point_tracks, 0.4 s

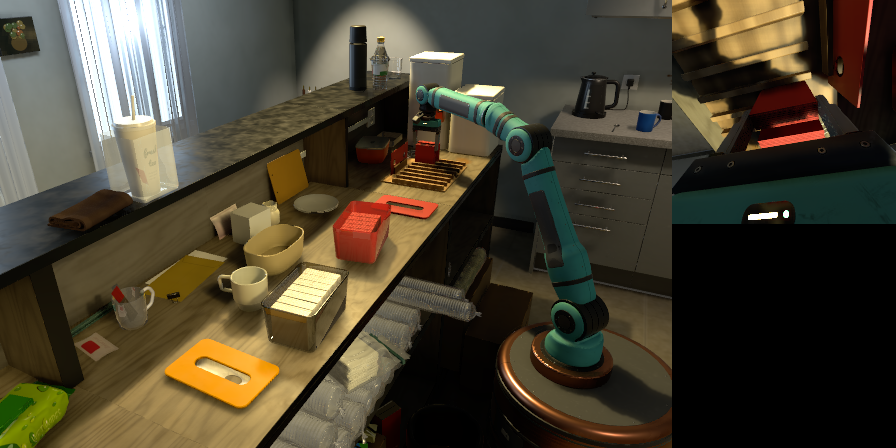R 385 -332 2271, 2 90 43, -88 -18 43, 84. Base. Camera 774, -2 -90 -43
0: (426.2, 117.9, 2.220)
1: (436.4, 147.1, 2.249)
2: (413.2, 144.1, 2.293)
base: (0.000, 0.000, 0.000)

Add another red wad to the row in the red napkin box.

0: (426.3, 112.9, 2.211)
1: (436.2, 142.2, 2.240)
2: (413.6, 139.4, 2.284)
